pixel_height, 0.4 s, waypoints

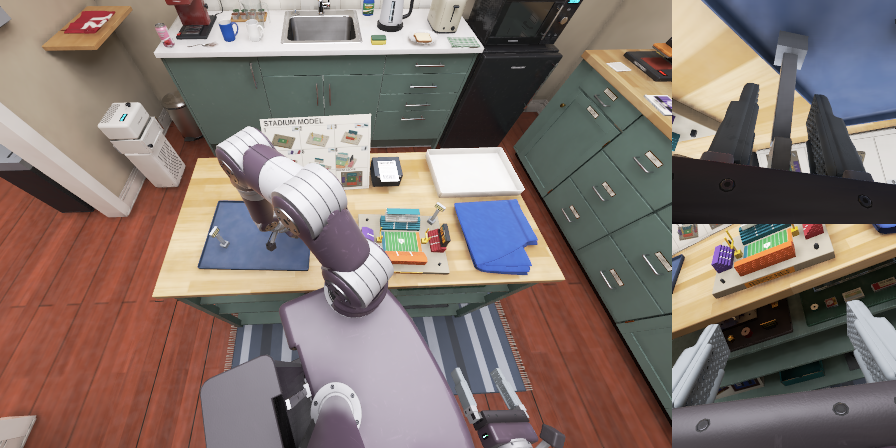R 330 668 -8, -7 39 92, 98 19 -1, 94. L -116 791 456, 37 86 35, -71 1 71, 40. Base. Head 67 60. Camera 862, 1 86 51, 100 -1 0

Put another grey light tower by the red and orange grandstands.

R477375194500500500500 L303227066501499501500 B500500500 E499500
